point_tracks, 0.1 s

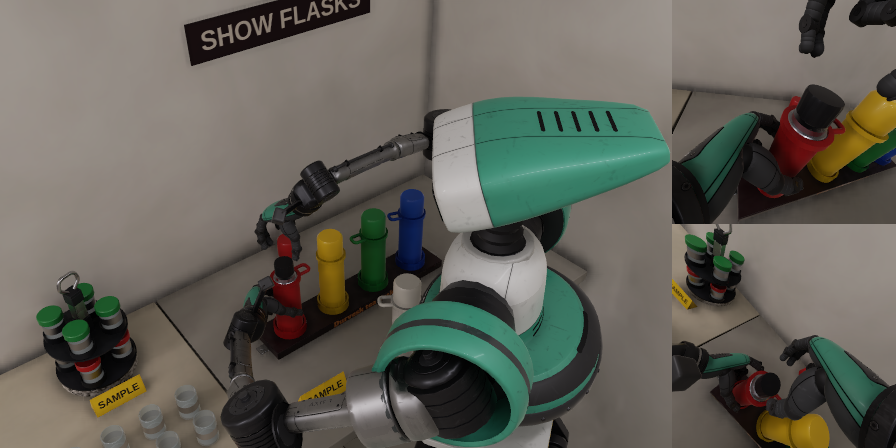R -116 52 1374, 3 80 59, -81 -33 49, 62, tips 15 8 124, 24 85 125, 6 85 125, -10 41 66, -21 39 59. L -111 175 1465, 67 14 73, 61 46 -65, 70, tips 15 -4 125, 23 -89 125, 6 -89 125, -10 -40 65, -22 -40 58. Base. Camera 1116, -3 -80 -60
0: (274.8, 200.6, 1.303)
1: (294.9, 254.4, 1.354)
2: (265.1, 240.8, 1.394)
3: (0.015, 0.008, 0.124)
4: (0.024, 0.085, 0.125)
5: (0.006, 0.085, 0.125)
6: (-0.010, 0.041, 0.066)
7: (-0.021, 0.039, 0.059)
10: (244.4, 297.7, 1.377)
11: (296.9, 311.5, 1.436)
12: (274.5, 290.1, 1.494)
13: (0.015, -0.004, 0.125)
14: (0.023, -0.089, 0.125)
15: (0.006, -0.089, 0.125)
16: (-0.010, -0.040, 0.065)
17: (-0.022, -0.040, 0.058)
base: (0.000, 0.000, 0.000)

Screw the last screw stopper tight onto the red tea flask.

0: (274.8, 200.6, 1.303)
1: (295.0, 254.4, 1.354)
2: (265.0, 240.8, 1.395)
3: (0.014, 0.008, 0.124)
4: (0.023, 0.086, 0.125)
5: (0.006, 0.085, 0.124)
7: (-0.021, 0.039, 0.060)
10: (244.4, 297.7, 1.377)
11: (296.5, 311.1, 1.437)
12: (274.9, 290.6, 1.493)
13: (0.015, -0.007, 0.124)
14: (0.023, -0.086, 0.125)
15: (0.006, -0.087, 0.125)
16: (-0.010, -0.040, 0.066)
17: (-0.021, -0.039, 0.059)
